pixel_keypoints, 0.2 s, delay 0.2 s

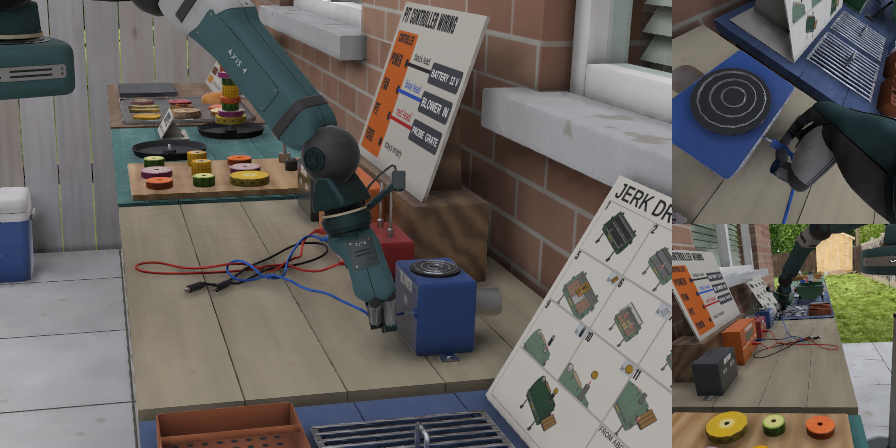R 60 131 1351, 12 74 67, 24 63 -74, 0, tips 18 35 106, 19 55 108, 6 45 63. Base. Camera 514, 1 -96 -26

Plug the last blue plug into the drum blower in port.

R535548501546638499549650501t504519489i503482487m500500500 B500500500
